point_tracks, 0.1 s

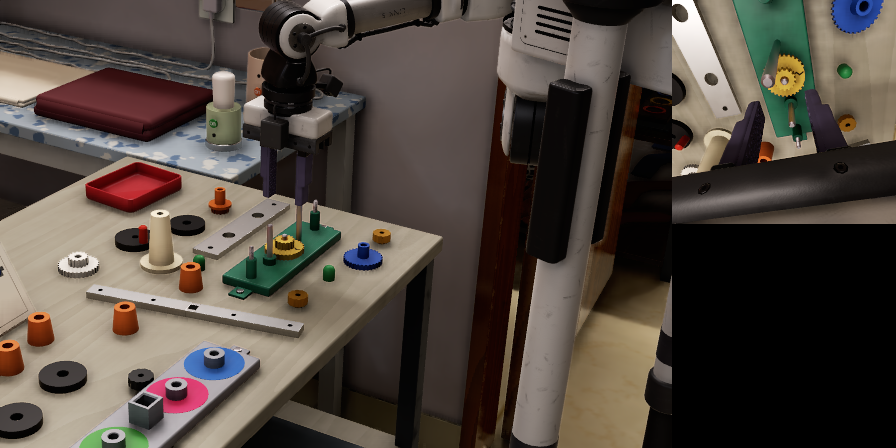R -68 -44 1517, -5 90 43, 89 24 -40, 39. Base. Camera 716, 4 -90 -43
0: (287.1, 106.4, 1.465)
1: (265.7, 185.4, 1.528)
2: (303.6, 195.2, 1.505)
base: (0.000, 0.000, 0.000)

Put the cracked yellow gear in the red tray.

0: (286.3, 134.2, 1.482)
1: (265.3, 211.4, 1.545)
2: (302.8, 221.3, 1.521)
